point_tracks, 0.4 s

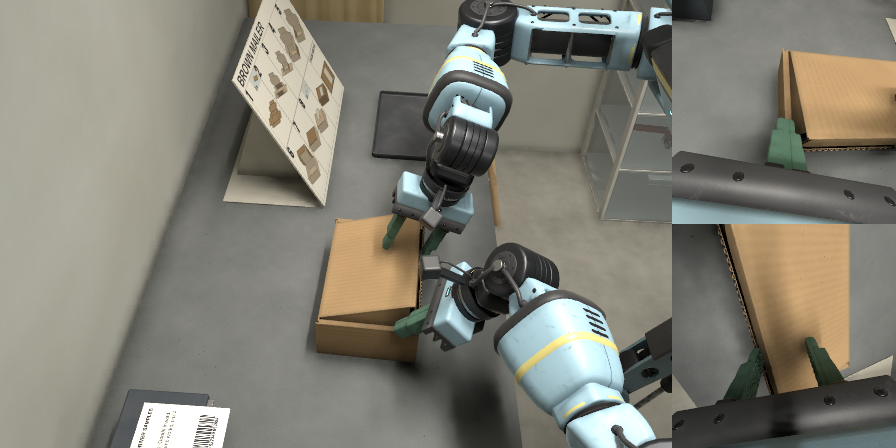R 111 35 1157, -33 68 65, -94 -30 -16, 52. L 98 148 1058, -63 40 66, 32 -64 70, 0. Base. Camera 901, 1 -74 -67
0: (438.1, 190.7, 1.079)
1: (427.1, 251.9, 1.163)
2: (384.5, 238.4, 1.152)
10: (466.9, 298.7, 0.979)
11: (405.5, 321.6, 1.065)
12: (401.9, 331.9, 1.051)
base: (0.000, 0.000, 0.000)

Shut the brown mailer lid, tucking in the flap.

0: (419.9, 199.7, 1.094)
1: (435.4, 258.7, 1.173)
2: (391.1, 255.7, 1.177)
10: (466.2, 299.9, 0.982)
11: (405.2, 322.9, 1.068)
12: (401.7, 333.3, 1.054)
